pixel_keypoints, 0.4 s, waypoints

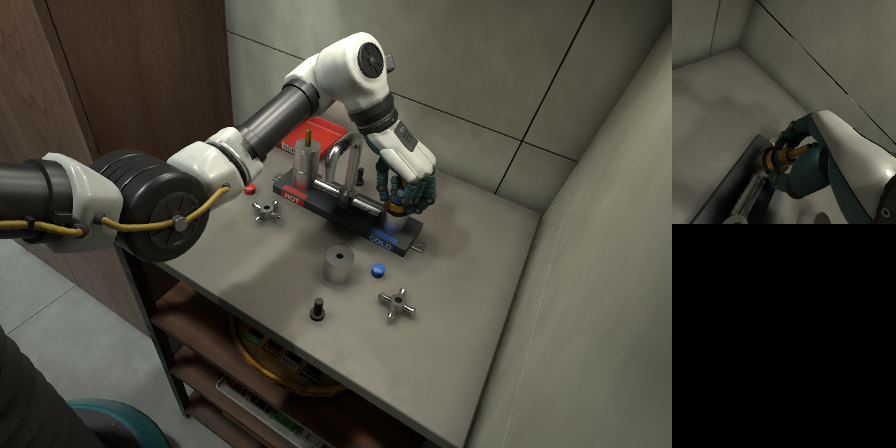R 102 -41 658, -11 71 70, 91 35 -21, 29, tips 15 24 124, 24 68 126, 6 69 126, -10 40 66, -21 39 59. Base. Camera 500, 11 -71 -70

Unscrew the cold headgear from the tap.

R580366499552459490571463508t502525492i498486495m500488495r500500497l500500498 B500500500
